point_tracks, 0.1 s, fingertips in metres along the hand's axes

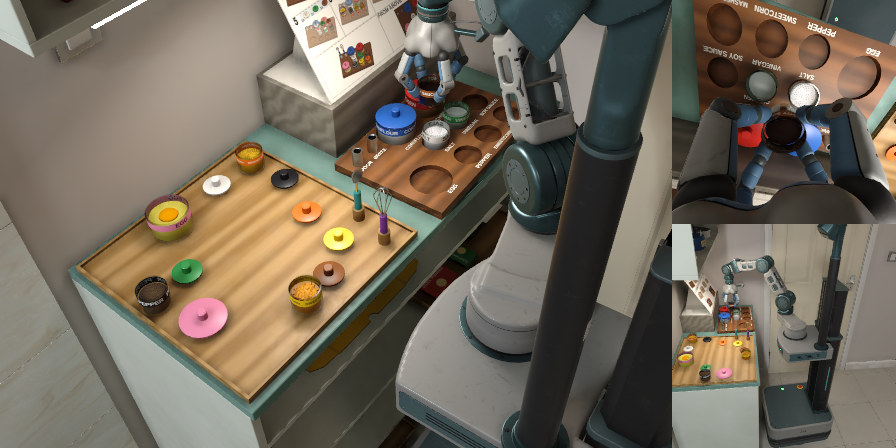R 193 -280 1493, 7 70 71, -93 31 -21, 49, tips 0 -34 156, 34 0 156, 0 33 156, -34 0 156. Base. Camera 1838, -7 -69 -72
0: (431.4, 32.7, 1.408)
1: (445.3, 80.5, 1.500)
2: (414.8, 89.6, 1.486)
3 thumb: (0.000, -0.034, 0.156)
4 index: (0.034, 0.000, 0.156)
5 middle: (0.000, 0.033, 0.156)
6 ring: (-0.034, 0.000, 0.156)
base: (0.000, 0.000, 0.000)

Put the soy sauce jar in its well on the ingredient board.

0: (452.5, 24.8, 1.433)
1: (461.7, 72.7, 1.525)
2: (438.4, 79.9, 1.513)
3 thumb: (0.000, -0.010, 0.145)
4 index: (-0.003, 0.000, 0.136)
5 middle: (0.000, -0.004, 0.135)
6 ring: (0.005, 0.000, 0.135)
base: (0.000, 0.000, -0.001)
